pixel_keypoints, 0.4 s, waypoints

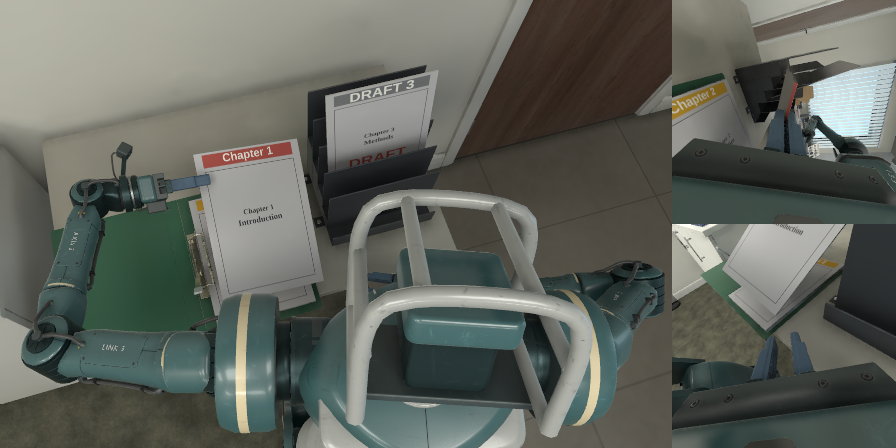R 57 121 1198, -84 -8 53, 31 -87 37, 20. L -257 -85 1151, 93 -19 30, 30 0 -95, 3. Base. Camera 1235, 5 -37 -93

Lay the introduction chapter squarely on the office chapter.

R581599500 L314485579373472593371477585 B500500500
